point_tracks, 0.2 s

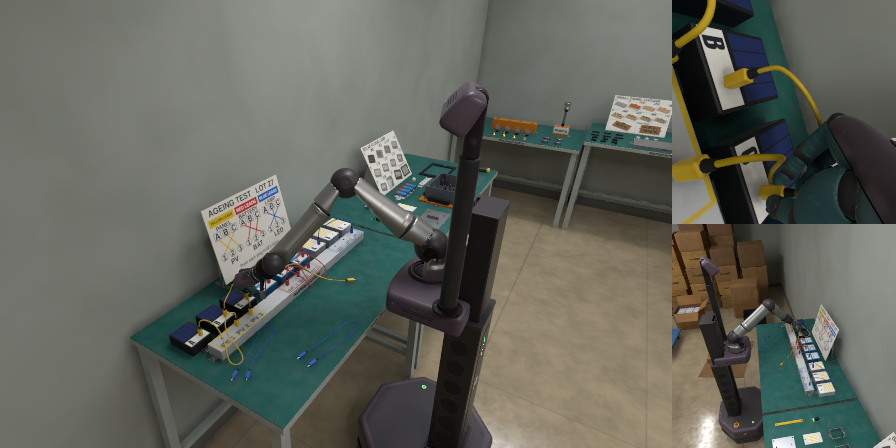R -325 256 1584, -4 60 80, -100 -7 1, 1, tips 14 35 125, 16 57 126, 7 45 65, -10 42 58, -22 40 53. Base. Camera 1040, 0 -88 -47
0: (241.0, 277.0, 1.488)
1: (248.4, 293.8, 1.584)
2: (242.6, 293.3, 1.584)
3: (0.014, 0.035, 0.125)
4: (0.016, 0.057, 0.126)
5: (0.007, 0.045, 0.065)
6: (-0.010, 0.042, 0.058)
7: (-0.022, 0.040, 0.053)
base: (0.000, 0.000, 0.000)

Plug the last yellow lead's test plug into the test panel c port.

0: (240.9, 276.7, 1.486)
1: (249.8, 293.5, 1.582)
2: (241.0, 292.9, 1.583)
3: (0.015, 0.027, 0.125)
4: (0.015, 0.067, 0.125)
5: (0.007, 0.044, 0.073)
6: (-0.010, 0.041, 0.065)
7: (-0.021, 0.039, 0.059)
